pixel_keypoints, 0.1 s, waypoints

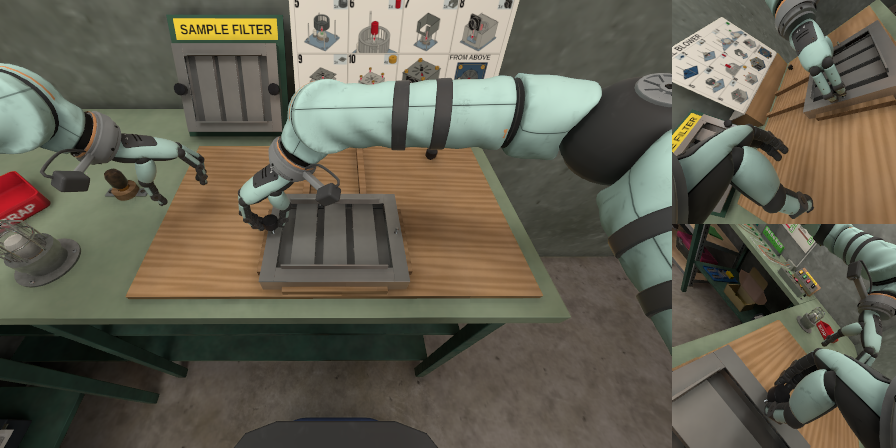R -108 -2 448, 1 60 80, -100 8 -4, 19, tips 13 23 104, 18 54 105, 4 54 105. L -258 -60 456, 0 60 80, -70 57 -43, 56, tips 13 -5 105, 18 -74 105, 3 -74 105. Base. Head 0 40. Camera 424, 0 -61 -79

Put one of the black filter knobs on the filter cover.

R415415505441496504427498505t500511497i500494498m500495498 L305351500325462503366430498t500499500i500501500m500500500 B500500500 E500499
